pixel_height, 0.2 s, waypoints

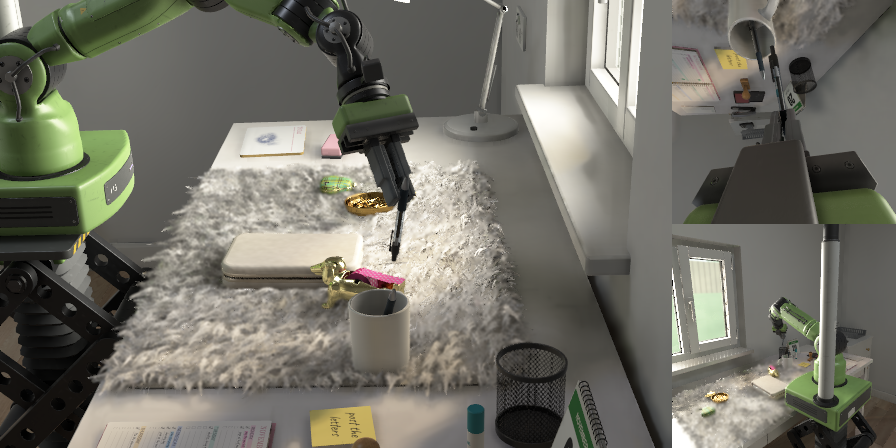R 57 453 1170, 27 74 -62, 93 -2 37, 10. Camera 697, -2 39 92, 100 5 0

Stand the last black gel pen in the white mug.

R398213227496498500497
